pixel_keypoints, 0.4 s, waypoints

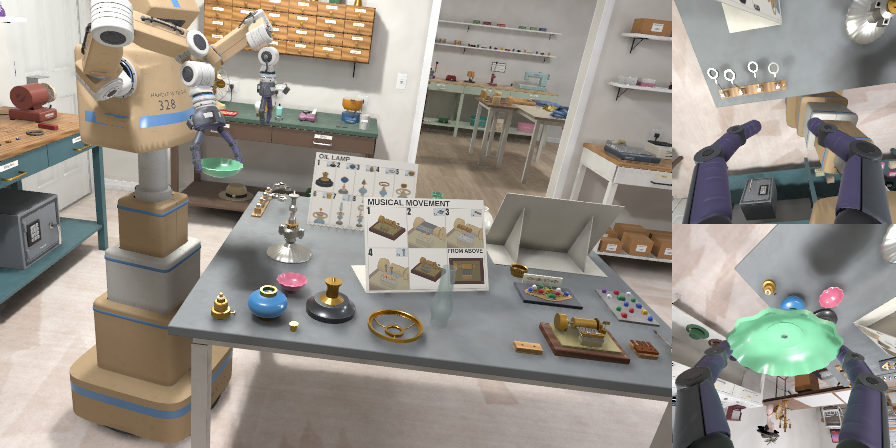R -306 -158 1355, 22 97 7, 65 -20 73, 113, tips 0 -64 147, 0 65 147. L -267 -390 1957, -10 92 37, -16 35 -92, 52, tips 0 35 145, 0 -34 146. Base. Camera 766, 10 -93 -36

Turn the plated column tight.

R390349542390419551415407551t500511502i500484503 L431297499426348502432343497t500500500i500499500 B500500500
